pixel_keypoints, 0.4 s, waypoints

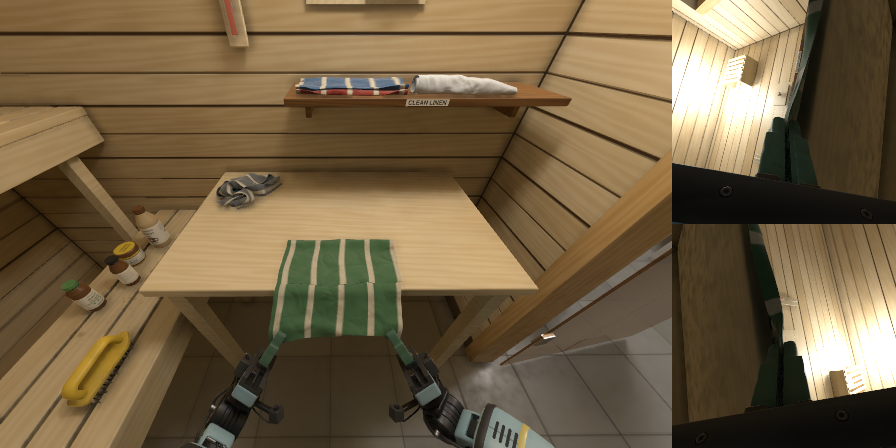R 125 247 498, -54 -84 2, -2 -1 -100, 2. L -123 249 496, 54 -84 2, -1 2 100, 2. Base. Head 0 42. Camera 1262, 0 -75 -67

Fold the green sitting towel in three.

R584732504554661496556666509 L414734504445663496444668509 B502500500 E499500
